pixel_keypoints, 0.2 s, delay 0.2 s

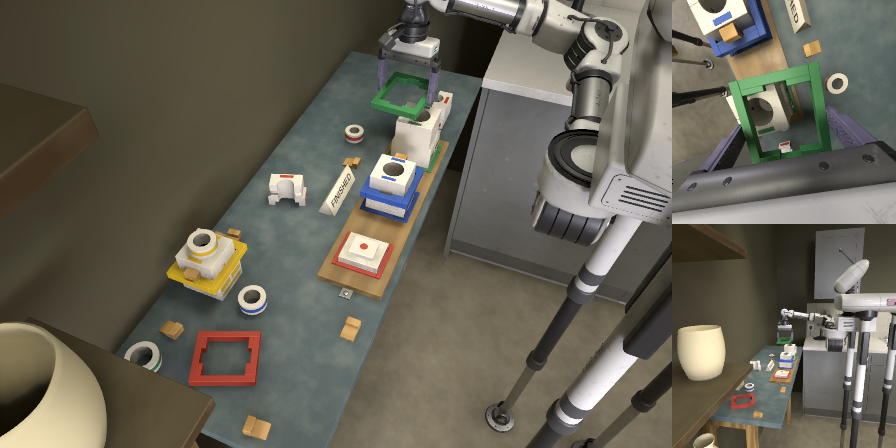R 156 -298 1155, -1 76 65, -87 -33 37, 107. Base. Camera 830, 0 -67 -74

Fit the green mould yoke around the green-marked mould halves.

R586239488607325491556312482 B500500500
